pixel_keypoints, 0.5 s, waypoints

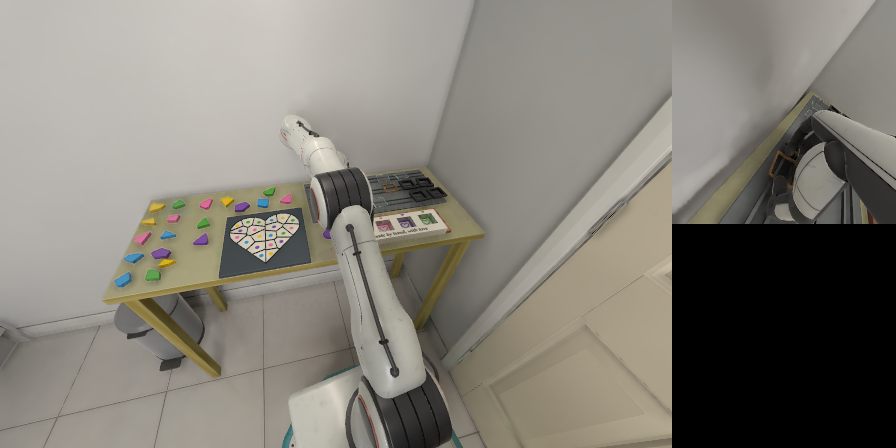R -20 -164 1012, -3 66 75, 91 -28 29, 24, tips 24 35 154, 24 99 156, 9 62 100, -14 57 89, -30 56 80. Base. Camera 602, 0 -72 -70

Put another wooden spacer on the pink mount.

R496396482492436485499434481t500503499i501498499m500500499r500501499l500501499
